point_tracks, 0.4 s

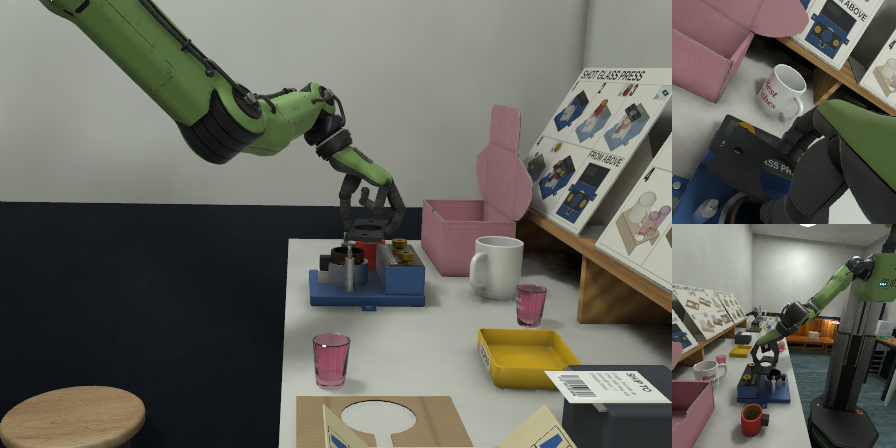R 56 2 1270, -3 98 20, 99 6 -14, 53, tips 15 12 124, 24 80 125, 7 80 125, -10 42 56. Base. Camera 383, 2 -98 -21
0: (370.4, 154.3, 1.246)
1: (346.9, 223.0, 1.275)
2: (389.0, 225.3, 1.265)
3: (0.015, 0.012, 0.124)
4: (0.024, 0.080, 0.125)
5: (0.007, 0.080, 0.125)
6: (-0.010, 0.042, 0.056)
base: (0.000, 0.000, 0.000)

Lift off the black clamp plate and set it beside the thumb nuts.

0: (390.7, 157.0, 1.250)
1: (371.6, 226.0, 1.276)
2: (405.3, 227.4, 1.270)
3: (0.016, 0.035, 0.121)
4: (0.023, 0.069, 0.124)
5: (0.006, 0.068, 0.122)
